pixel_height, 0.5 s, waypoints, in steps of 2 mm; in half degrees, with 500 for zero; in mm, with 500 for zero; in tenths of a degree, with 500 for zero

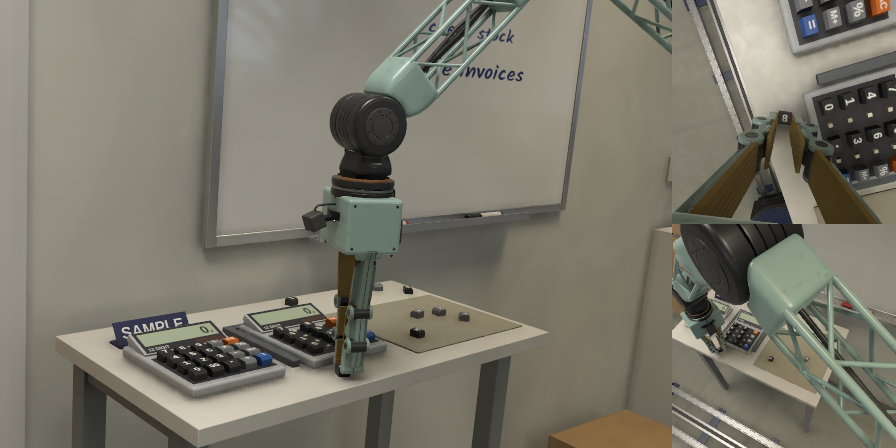R 52 415 1180, 1 100 0, -32 0 95, 19. Base. Camera 1248, 1 19 98, 100 -8 0

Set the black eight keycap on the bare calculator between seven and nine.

R349342425500500500481 B500500500
